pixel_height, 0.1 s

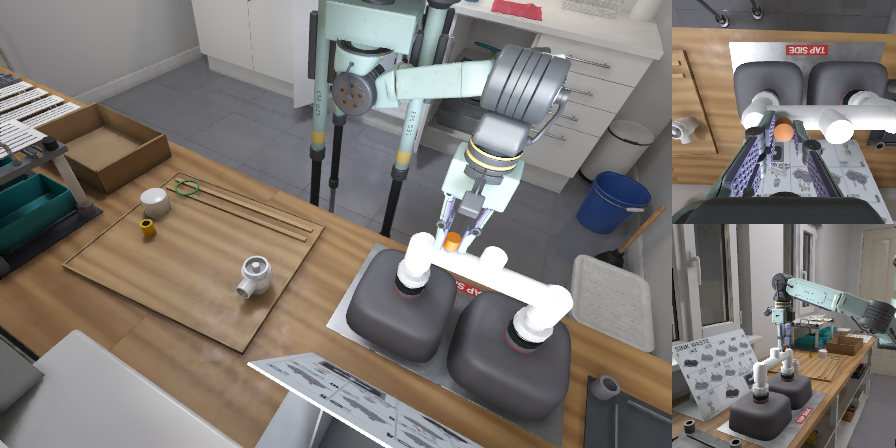R 215 410 382, 0 100 0, 89 0 -46, 22. Base. Camera 659, 5 72 69, 100 -7 0

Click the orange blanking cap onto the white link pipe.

R453237247500500500491 B500500500
